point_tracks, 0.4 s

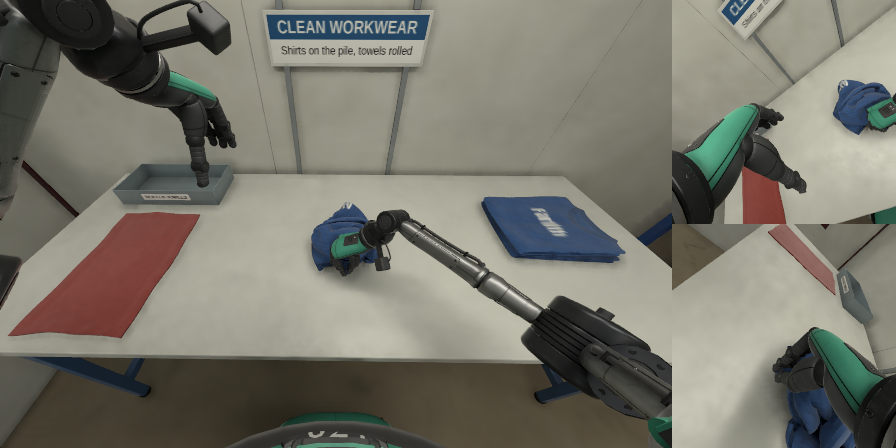R 22 130 663, 0 70 71, -99 -11 11, 0, tips 12 35 125, 23 45 124, 6 50 126, -10 43 56, -22 42 51. L -191 -106 380, 0 71 70, 0 70 -71, 96, tips 15 12 123, 21 -106 124, 4 -106 125, -13 -107 122, -28 -104 102. Base. Head 0 43. Camera 1408, 0 -71 -71
0: (344.0, 241.6, 0.578)
1: (346.6, 270.0, 0.662)
2: (339.5, 269.0, 0.665)
3: (0.012, 0.035, 0.125)
4: (0.023, 0.045, 0.124)
5: (0.006, 0.050, 0.126)
6: (-0.010, 0.043, 0.056)
7: (-0.022, 0.042, 0.051)
10: (181.6, 69.6, 0.296)
11: (201.2, 177.5, 0.339)
12: (227.3, 140.3, 0.421)
13: (0.015, 0.012, 0.123)
14: (0.021, -0.106, 0.124)
15: (0.004, -0.106, 0.125)
16: (-0.013, -0.107, 0.122)
17: (-0.028, -0.104, 0.102)
base: (0.000, 0.000, 0.000)
head: (-0.001, 0.750)

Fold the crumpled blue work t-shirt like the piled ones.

0: (357.1, 235.8, 0.556)
1: (358.0, 266.3, 0.639)
2: (350.7, 264.9, 0.642)
3: (0.022, 0.083, 0.098)
4: (0.016, 0.026, 0.113)
5: (0.003, 0.027, 0.110)
7: (-0.021, 0.041, 0.051)
10: (181.8, 69.8, 0.296)
11: (201.4, 177.6, 0.339)
12: (227.4, 140.4, 0.422)
head: (-0.003, 0.749)
